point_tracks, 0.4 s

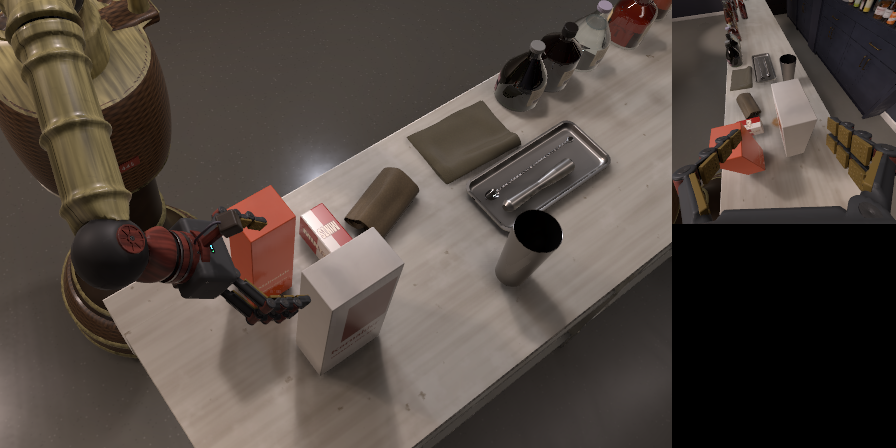R -80 57 991, 61 9 79, 41 81 -41, 127. Camera 1255, 8 -50 -86
0: (215.6, 258.9, 0.897)
1: (259.8, 221.1, 1.022)
2: (299.0, 307.9, 0.961)

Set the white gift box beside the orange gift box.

0: (247.6, 293.0, 0.894)
1: (271.5, 247.8, 1.023)
2: (330.6, 325.7, 0.971)
